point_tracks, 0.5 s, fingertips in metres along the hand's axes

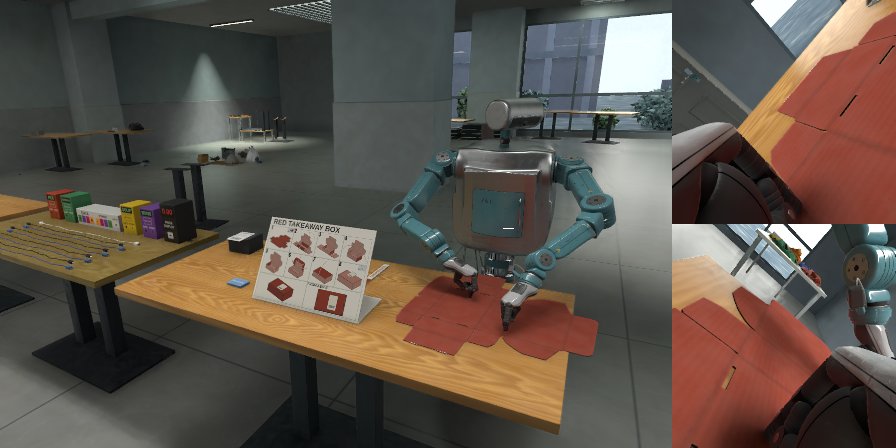R 460 244 1510, 18 97 14, 69 -2 -73, 0, tips 21 44 80, 17 46 124, 6 44 75. L 509 306 1304, -10 98 18, 76 -4 65, 0, tips 21 -44 80, 17 -50 125, 6 -43 74. Base. Camera 1451, -3 -96 -29
0: (463.7, 260.5, 1.493)
1: (465.9, 293.6, 1.517)
2: (471.2, 294.2, 1.503)
3 thumb: (0.021, 0.044, 0.080)
4 index: (0.017, 0.046, 0.124)
5 middle: (0.006, 0.044, 0.075)
10: (513.2, 287.4, 1.282)
11: (507.8, 325.1, 1.310)
12: (504.4, 326.4, 1.297)
13 thumb: (0.021, -0.044, 0.080)
14 index: (0.017, -0.050, 0.125)
15 middle: (0.006, -0.043, 0.074)
base: (0.000, 0.000, 0.000)

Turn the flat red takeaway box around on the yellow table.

0: (464.1, 251.1, 1.483)
1: (466.2, 284.7, 1.508)
2: (471.5, 285.2, 1.493)
3 thumb: (0.022, 0.045, 0.080)
4 index: (0.017, 0.048, 0.124)
10: (519.8, 277.8, 1.258)
11: (514.2, 316.5, 1.286)
12: (510.8, 317.7, 1.273)
14 index: (0.017, -0.048, 0.125)
15 middle: (0.006, -0.043, 0.075)
